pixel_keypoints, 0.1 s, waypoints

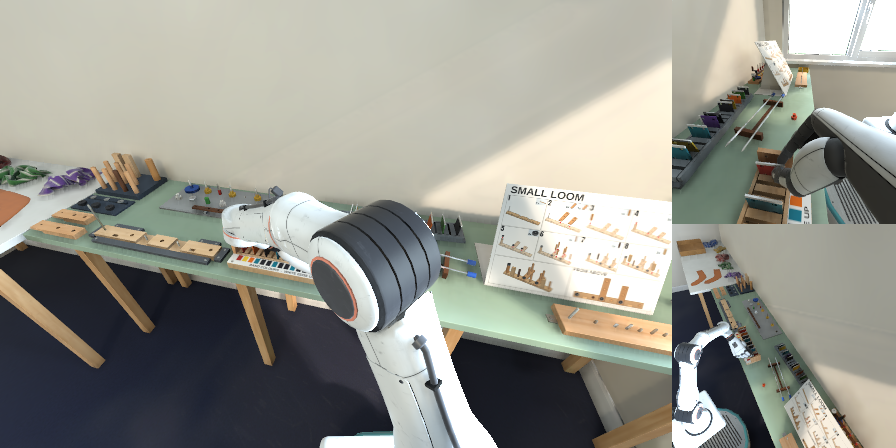R -14 92 792, 23 33 92, 93 19 -31, 0, tips 22 53 176, 23 79 177, 9 64 90, -14 60 80, -32 59 73. Camera 643, 0 -78 -62

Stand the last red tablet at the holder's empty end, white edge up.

R483523486490538490499541486t500499500i498509502m500500500r500499500l501500501
